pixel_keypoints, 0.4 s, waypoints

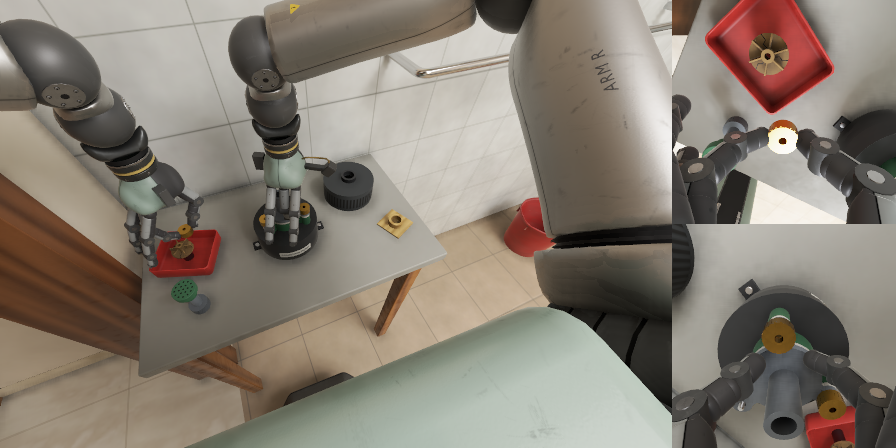R -93 -41 573, 1 61 79, -12 79 -61, 30, tips 0 -24 145, 23 100 131, 0 23 147, -23 102 129. L -301 7 515, 1 62 79, 62 -62 48, 18, tips 0 18 144, 23 -78 144, 0 -18 146, -23 -79 145. Base. Camera 558, 0 -61 -80

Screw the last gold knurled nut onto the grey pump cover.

R464416470472469473468492479t500500500i500501498m500499499r500500500 L312437496352499491342510504t500483493i500500500m500525489r500500500 B500500501
